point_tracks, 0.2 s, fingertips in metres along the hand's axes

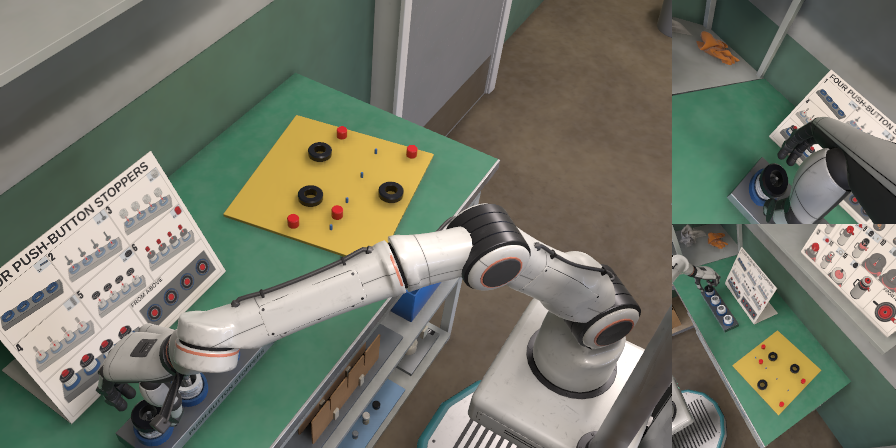R -312 303 1207, -3 66 75, -92 -31 24, 69, tips 22 21 177, 34 112 178, 9 111 178, -14 58 91, -30 56 84. Base. Camera 1201, 0 -67 -74
0: (133.5, 368.3, 1.117)
1: (169.7, 415.8, 1.196)
2: (123.7, 395.6, 1.218)
3 thumb: (0.022, 0.021, 0.177)
4 index: (0.034, 0.112, 0.178)
5 middle: (0.009, 0.111, 0.178)
6 ring: (-0.014, 0.058, 0.091)
7 little: (-0.030, 0.056, 0.084)
base: (0.000, 0.000, 0.000)

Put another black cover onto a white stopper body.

0: (148.5, 345.1, 1.131)
1: (183.5, 393.5, 1.209)
2: (137.6, 373.9, 1.231)
3 thumb: (0.022, 0.020, 0.177)
5 middle: (0.009, 0.112, 0.178)
6 ring: (-0.014, 0.058, 0.092)
